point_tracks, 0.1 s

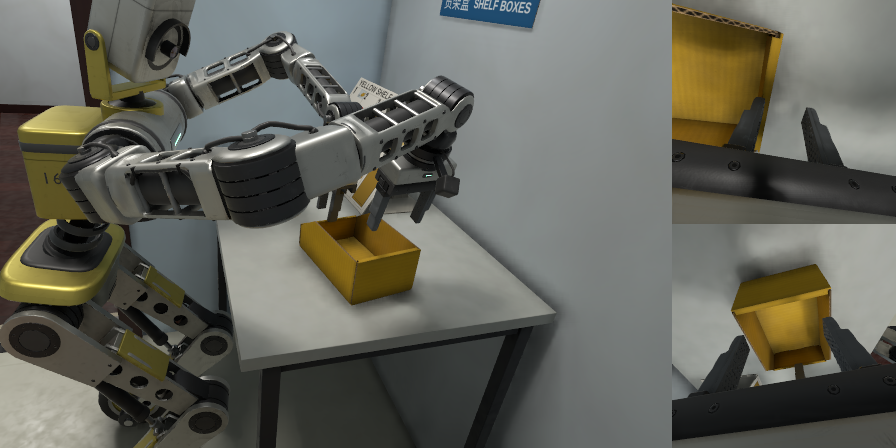R 100 -10 726, -23 73 64, -87 14 -48, 80. L -19 -31 944, -17 81 56, -46 -57 68, 41. Base. Camera 1257, 11 -88 -46
0: (420.8, 157.4, 0.650)
1: (418.4, 213.4, 0.750)
2: (370.2, 221.3, 0.703)
10: (336.0, 159.2, 0.877)
11: (320.0, 201.1, 0.964)
12: (332.7, 216.5, 0.923)
base: (0.000, 0.000, 0.000)

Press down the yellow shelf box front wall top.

0: (420.8, 157.8, 0.650)
1: (418.4, 213.7, 0.750)
2: (370.3, 221.7, 0.703)
10: (335.4, 166.4, 0.884)
11: (319.5, 207.2, 0.972)
12: (332.1, 222.9, 0.930)
